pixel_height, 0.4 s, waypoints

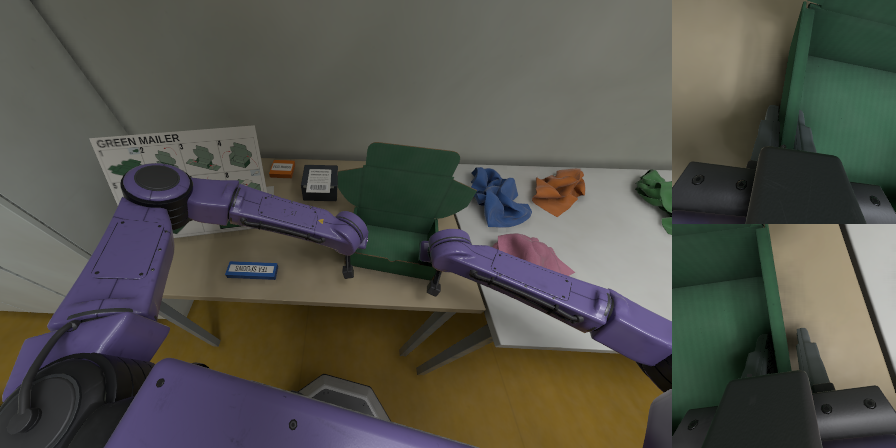R 278 592 363, 22 85 49, 97 -13 -20, 28. L 44 589 413, 12 85 52, 98 0 -21, 14. Base. Head 13 52. Camera 617, 0 78 62, 100 0 0

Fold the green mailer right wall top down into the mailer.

R431251027506499514516 L349237028502499500530 B500500500
